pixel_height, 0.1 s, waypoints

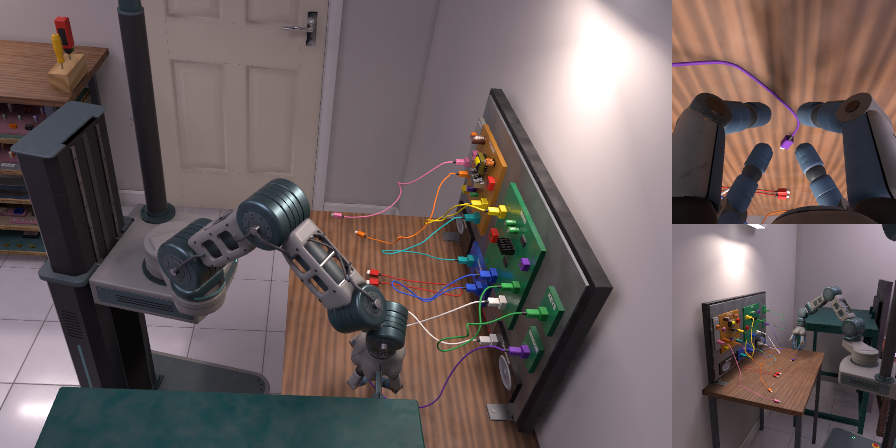R 173 1000 755, 5 94 34, -67 -22 71, 41, tips 0 -30 158, 30 0 158, 0 30 157, -30 0 158. Base. Camera 1068, 6 62 78, 100 -9 0

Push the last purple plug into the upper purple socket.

R372350073530526494499t500501500i500500500m500501500r499500500 B500500500
